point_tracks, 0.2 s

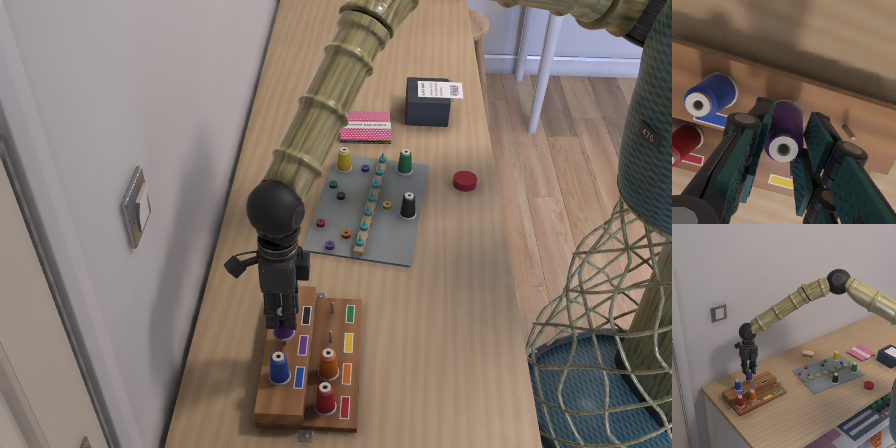R -91 150 1259, 0 75 66, 6 -66 75, 26. Base. Camera 1080, 0 -75 -67
0: (278.0, 260.6, 1.179)
1: (279.8, 321.3, 1.241)
2: (282.8, 301.2, 1.276)
base: (0.000, 0.000, 0.000)

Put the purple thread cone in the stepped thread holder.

0: (278.2, 265.9, 1.189)
1: (280.2, 325.3, 1.252)
2: (282.9, 307.2, 1.283)
